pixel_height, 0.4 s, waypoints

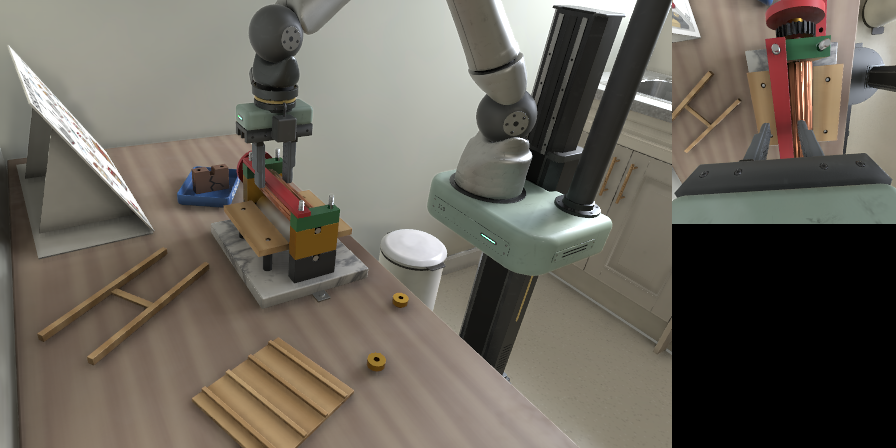R -75 345 731, 0 100 0, 86 0 51, 38. Base. Camera 506, 4 50 86, 100 -8 0

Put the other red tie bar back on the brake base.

R272152191 B500500500
